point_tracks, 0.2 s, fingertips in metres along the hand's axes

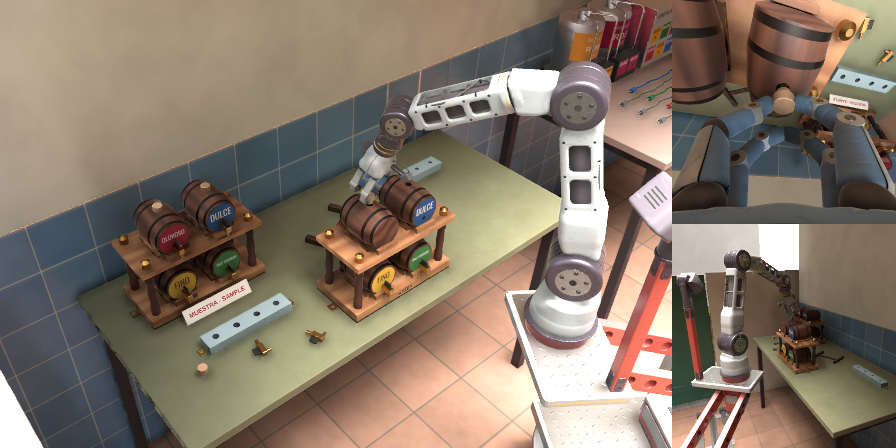R 71 -82 1701, -28 61 74, -58 51 -63, 17, tips 18 -17 145, 18 17 146, -18 5 141, -18 -5 141. Base. Camera 1329, 0 -78 -63
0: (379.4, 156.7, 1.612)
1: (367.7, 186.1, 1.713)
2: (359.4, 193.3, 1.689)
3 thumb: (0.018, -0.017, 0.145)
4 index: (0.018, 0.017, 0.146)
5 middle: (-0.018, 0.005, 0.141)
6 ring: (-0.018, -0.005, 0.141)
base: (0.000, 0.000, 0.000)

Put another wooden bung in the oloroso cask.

0: (379.4, 157.0, 1.612)
1: (366.1, 187.8, 1.709)
2: (361.0, 192.2, 1.695)
3 thumb: (0.018, 0.011, 0.131)
4 index: (0.018, -0.023, 0.123)
5 middle: (-0.018, -0.020, 0.125)
6 ring: (-0.018, 0.020, 0.125)
